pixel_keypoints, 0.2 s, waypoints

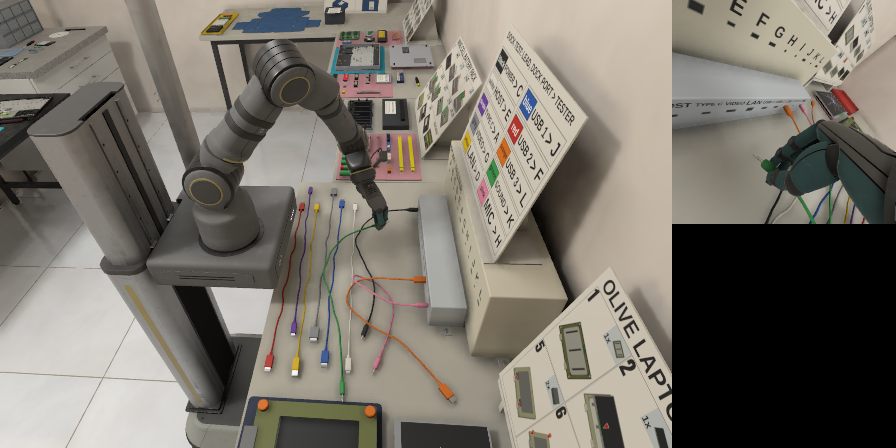R 108 -3 1029, 10 72 68, 35 62 -70, 5, tips 13 29 105, 19 46 106, 6 47 104. Base. Camera 776, -5 -74 -67

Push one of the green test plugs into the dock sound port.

R549467446548520447550527452t503520493i498488495m499492496 B500500500
